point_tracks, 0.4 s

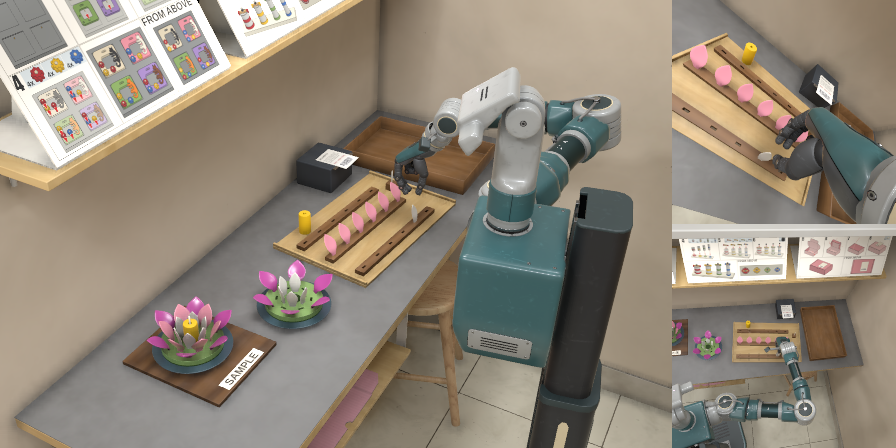R 187 -86 1946, 11 87 49, -84 -18 51, 15, tips 15 31 124, 23 62 125, 6 62 125, -10 40 66, -21 39 59. Base. Camera 1125, 0 -83 -56
0: (408.5, 143.2, 1.887)
1: (418.0, 189.1, 1.937)
2: (405.1, 186.8, 1.955)
3: (0.015, 0.031, 0.124)
4: (0.023, 0.062, 0.125)
5: (0.006, 0.062, 0.125)
6: (-0.010, 0.040, 0.066)
7: (-0.021, 0.039, 0.059)
base: (0.000, 0.000, 0.000)

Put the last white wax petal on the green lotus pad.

0: (408.8, 151.4, 1.901)
1: (418.5, 196.9, 1.950)
2: (405.8, 194.4, 1.969)
3: (0.015, 0.032, 0.124)
6: (-0.010, 0.040, 0.065)
